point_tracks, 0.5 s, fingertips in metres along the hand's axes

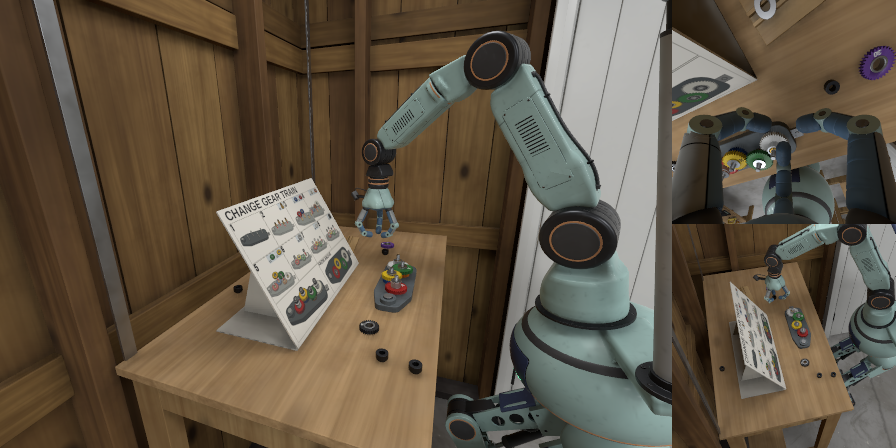R 126 37 957, 2 96 28, 96 -9 26, 30, tips 0 -24 133, 20 12 132, -20 11 132. Base. Camera 404, -2 -96 -29
0: (377.1, 196.3, 0.923)
1: (368.7, 235.8, 0.950)
2: (384.0, 234.1, 0.963)
3 thumb: (0.000, -0.024, 0.133)
4 index: (0.020, 0.012, 0.132)
5 middle: (-0.020, 0.011, 0.132)
base: (0.000, 0.000, 0.000)

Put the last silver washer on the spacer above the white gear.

0: (354.8, 190.3, 1.022)
1: (348.6, 226.7, 1.044)
2: (360.6, 224.1, 1.070)
3 thumb: (0.000, -0.023, 0.133)
4 index: (0.020, 0.011, 0.133)
